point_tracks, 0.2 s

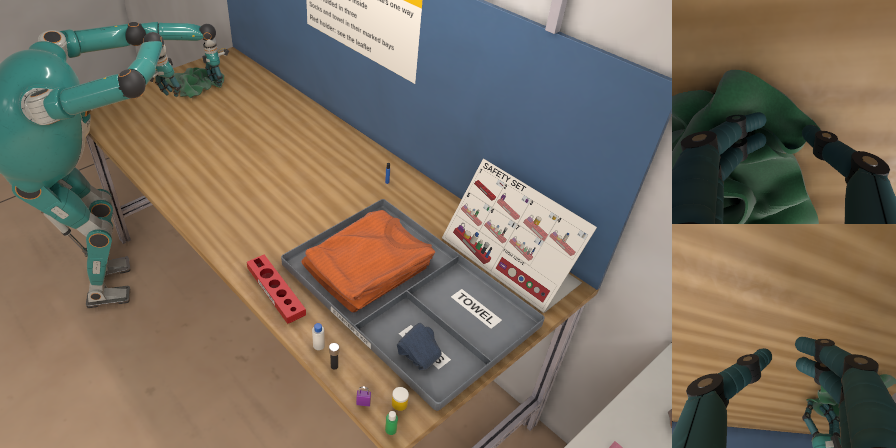R -653 -525 2513, 8 62 78, -84 -38 39, 23, tips 0 -21 146, 12 19 147, -12 20 146. L -545 -655 2880, 3 72 70, 55 57 -61, 36, tips 0 27 146, 12 -26 147, -12 -26 146. Base. Camera 1488, -1 -74 -68
0: (161.7, 66.3, 2.419)
1: (174.8, 92.4, 2.505)
2: (166.7, 89.2, 2.522)
3: (0.000, -0.021, 0.146)
4: (0.012, 0.019, 0.147)
5: (-0.012, 0.020, 0.146)
10: (210.9, 55.4, 2.796)
11: (218.0, 81.8, 2.863)
12: (212.7, 76.4, 2.897)
13: (0.000, 0.027, 0.146)
14: (0.012, -0.026, 0.147)
15: (-0.012, -0.026, 0.146)
base: (0.000, 0.000, 0.000)

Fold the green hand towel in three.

0: (161.7, 66.3, 2.419)
1: (174.8, 92.4, 2.505)
2: (166.8, 89.2, 2.521)
5: (-0.012, 0.019, 0.146)
10: (211.0, 56.2, 2.799)
11: (218.1, 82.5, 2.866)
12: (212.8, 77.2, 2.900)
base: (0.000, 0.000, -0.001)
